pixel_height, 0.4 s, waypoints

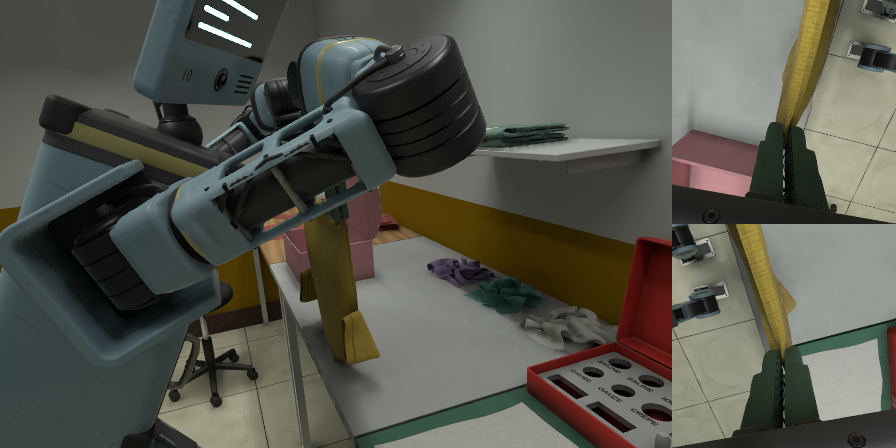R -8 148 687, 8 100 3, 96 -9 28, 4. L -82 149 921, 9 99 4, -95 10 -29, 4. Base. Camera 466, -2 24 97, 100 10 0

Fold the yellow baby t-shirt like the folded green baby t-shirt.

R362229281499500503502 L323206280500500504502 B500500500
